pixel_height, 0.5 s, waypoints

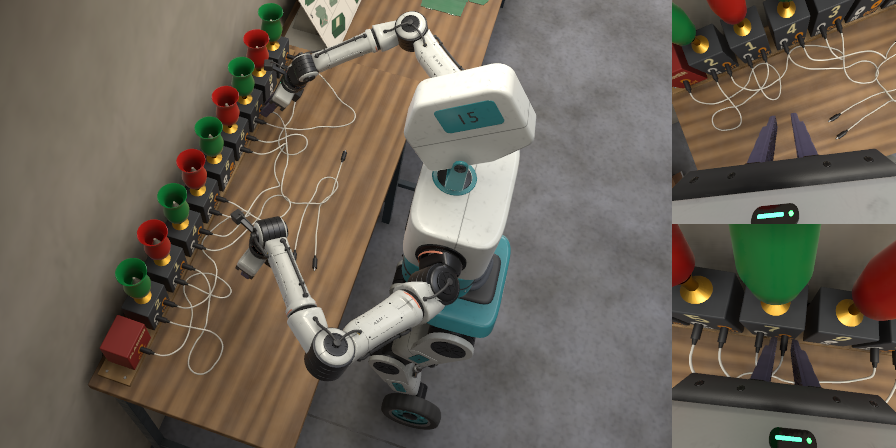R -148 1743 1391, -45 88 16, 33 0 94, 26. L -156 1626 799, -24 96 14, 51 0 86, 27. Base. Camera 1804, 3 87 50, 100 -3 0

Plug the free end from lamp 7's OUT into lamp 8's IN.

R299112111500558500500 L250267178 B500500500
